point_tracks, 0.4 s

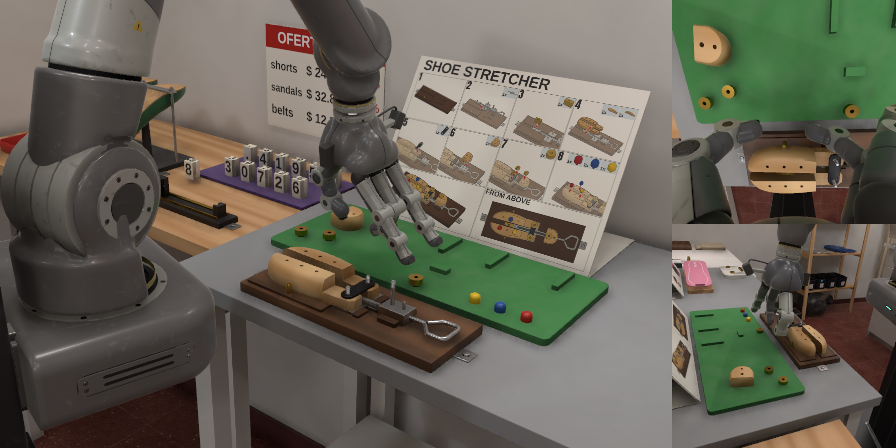R 35 -2 1203, 5 84 54, 69 36 -63, 50, tips 0 -38 160, 30 122 160, 0 36 162, -30 123 159. Camera 547, 1 -92 -39
0: (355.2, 150.5, 1.138)
1: (341.9, 213.3, 1.225)
2: (374.9, 229.9, 1.181)
3: (0.000, -0.038, 0.160)
4: (0.030, 0.122, 0.160)
5: (0.000, 0.036, 0.162)
6: (-0.030, 0.123, 0.159)

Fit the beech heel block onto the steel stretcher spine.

0: (337.3, 133.5, 1.227)
1: (337.5, 191.1, 1.319)
2: (365.5, 204.8, 1.270)
4: (0.030, 0.126, 0.156)
6: (-0.030, 0.125, 0.157)
